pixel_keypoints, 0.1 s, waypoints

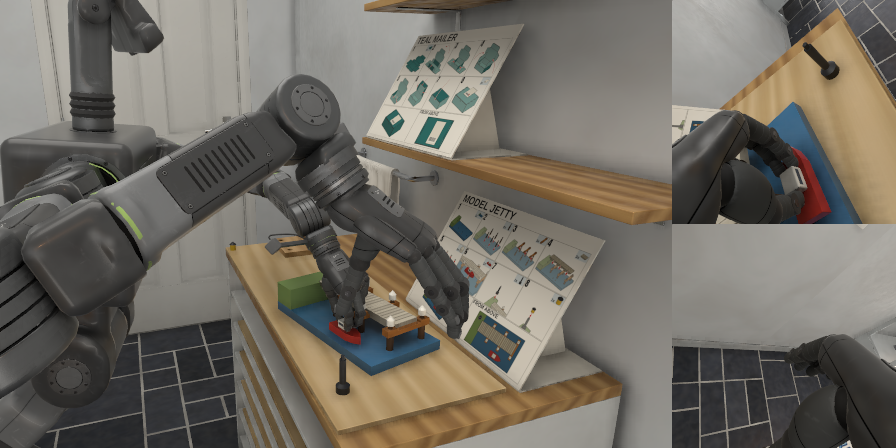R 64 91 563, 0 96 28, 97 7 -24, 96, tips 15 -12 123, 21 106 124, 4 106 125, -13 107 122, -28 104 102. L 19 191 1070, 13 93 35, -58 -21 79, 20, tips 15 -28 125, 24 -63 126, 7 -63 125, -10 -43 56, -22 -42 51. Base. Camera 1295, 0 -96 -27

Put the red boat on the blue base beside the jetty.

R564461501506619500616636500 L501564502505641496513648507t501491498i499505499m499505498r500500500l501501501 B500500500
